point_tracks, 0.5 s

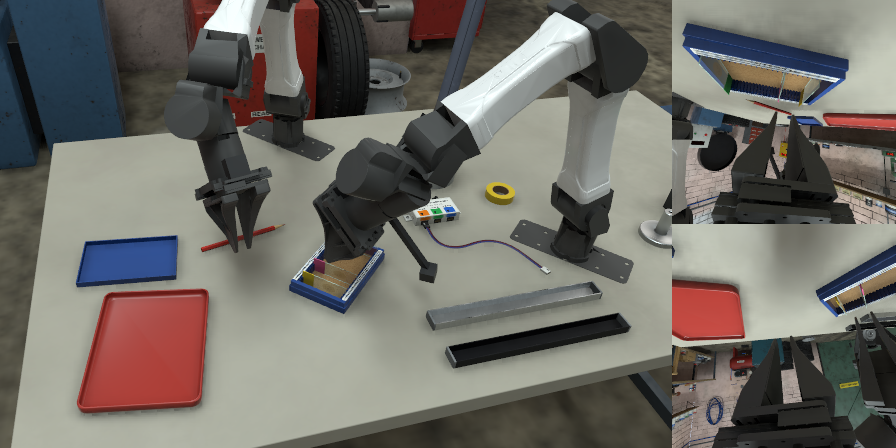R -137 27 869, 29 96 5, 86 -28 43, 17. L -2 45 907, -67 31 68, -48 52 -71, 18. Camera 664, 5 -78 -62
0: (214.8, 161.6, 0.863)
1: (227.6, 245.8, 0.861)
2: (251.5, 238.3, 0.877)
10: (392.6, 228.8, 0.826)
11: (327.7, 260.1, 0.894)
12: (339.9, 245.9, 0.921)

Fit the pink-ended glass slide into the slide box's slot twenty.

0: (224.4, 198.6, 0.818)
1: (258.1, 281.7, 0.821)
2: (277.1, 268.6, 0.845)
10: (395.8, 226.7, 0.831)
11: (330.7, 257.4, 0.898)
12: (342.6, 243.2, 0.925)
